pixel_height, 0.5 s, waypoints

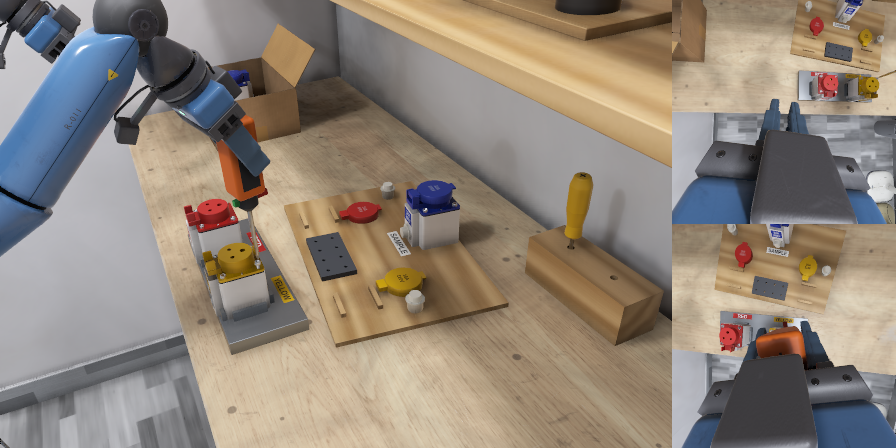R -142 342 718, 38 88 29, 61 0 -80, 46. L -408 307 984, 59 79 15, 25 0 -97, 15. Base. Camera 614, -4 54 84, 100 7 0

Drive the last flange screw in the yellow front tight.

R246165258500500500484 L103075308 B500500500
